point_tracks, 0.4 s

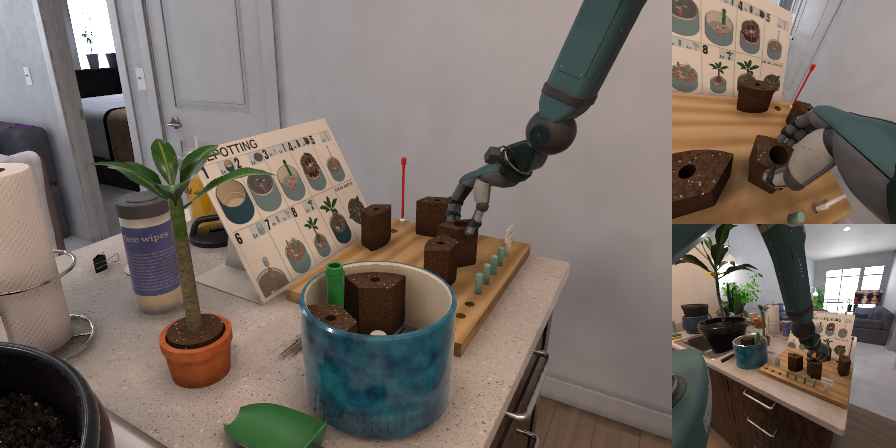R 243 0 938, -29 92 25, -29 -34 90, 42, tips 16 17 124, 24 74 125, 6 74 125. Base. Camera 1358, -3 -93 -36
0: (483.6, 163.4, 0.907)
1: (469.5, 228.4, 0.910)
2: (452.8, 217.6, 0.966)
3: (0.016, 0.017, 0.124)
4: (0.024, 0.074, 0.125)
5: (0.006, 0.074, 0.125)
base: (0.000, 0.000, 0.000)

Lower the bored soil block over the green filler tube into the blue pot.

0: (483.2, 128.8, 0.880)
1: (466.9, 194.7, 0.889)
2: (453.5, 187.8, 0.931)
3: (0.017, 0.031, 0.122)
4: (0.024, 0.067, 0.124)
5: (0.006, 0.067, 0.123)
